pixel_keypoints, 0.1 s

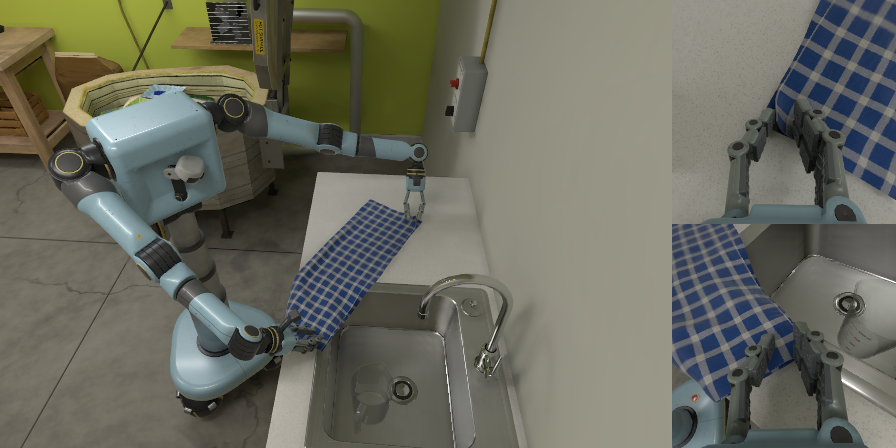R -60 311 1260, 69 11 72, 52 62 -59, 21. L 281 -26 1643, -3 99 13, -99 -5 16, 21. Camera 2031, -1 -74 -68

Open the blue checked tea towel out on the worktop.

R444670499473655502482677497 L578438499569488500584488499
